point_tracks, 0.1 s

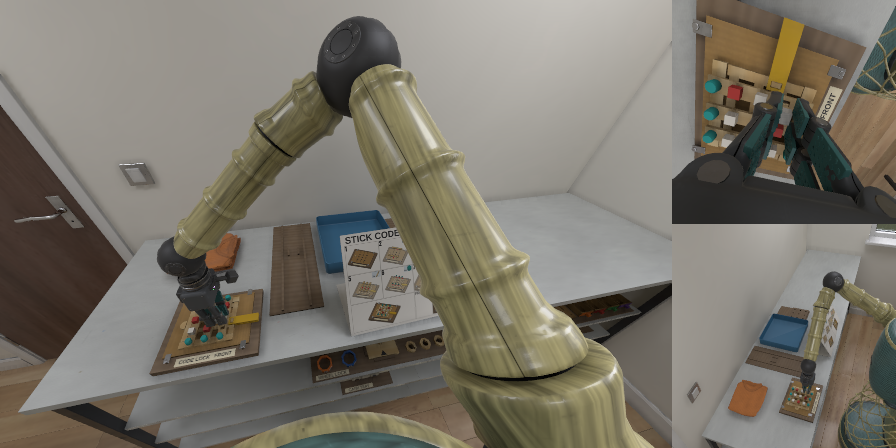R -327 252 614, 0 80 59, 19 58 -79, 14. Base. Camera 1500, 0 -80 -60
0: (200.2, 287.3, 0.542)
1: (217.1, 309.5, 0.627)
2: (214.2, 320.9, 0.600)
base: (0.000, 0.000, 0.000)

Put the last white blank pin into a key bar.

0: (200.3, 287.9, 0.542)
1: (216.6, 312.2, 0.622)
2: (214.8, 319.0, 0.606)
